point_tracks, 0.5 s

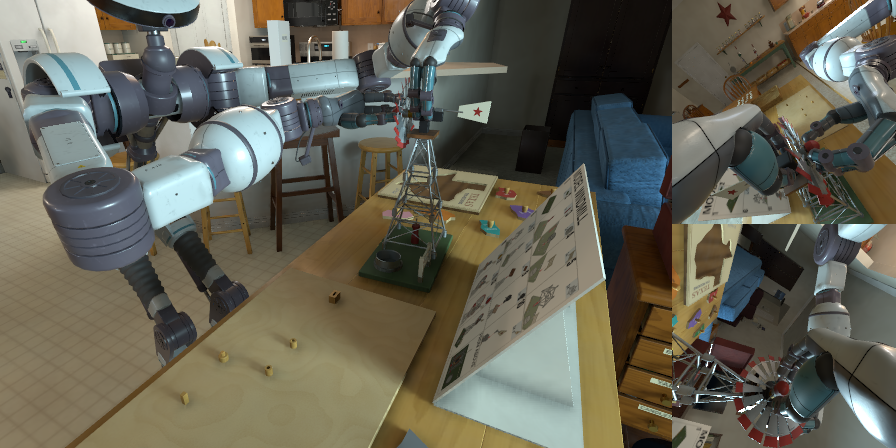R 130 -250 876, 90 16 -40, 41 -60 69, 35, tips 21 30 153, 34 85 155, 9 86 155. L 188 -245 844, -1 92 38, 43 -34 84, 21, tips 22 -36 153, 30 -77 155, 5 -77 155. Camera 491, -2 -90 -44
0: (344.2, 108.9, 0.924)
1: (389.2, 116.1, 0.857)
2: (396.9, 106.1, 0.895)
3: (0.021, 0.030, 0.153)
4: (0.034, 0.085, 0.155)
5: (0.009, 0.086, 0.155)
10: (427.6, 48.0, 0.798)
11: (424.6, 108.1, 0.861)
12: (420.0, 110.0, 0.827)
13: (0.022, -0.036, 0.153)
14: (0.030, -0.077, 0.155)
15: (0.005, -0.077, 0.155)

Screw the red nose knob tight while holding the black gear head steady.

0: (344.1, 108.2, 0.924)
1: (390.5, 104.3, 0.852)
2: (395.5, 117.9, 0.902)
5: (0.009, 0.086, 0.154)
10: (427.6, 48.1, 0.799)
11: (423.8, 108.5, 0.855)
12: (420.8, 109.7, 0.833)
13: (0.024, -0.052, 0.149)
14: (0.030, -0.067, 0.152)
15: (0.006, -0.072, 0.152)
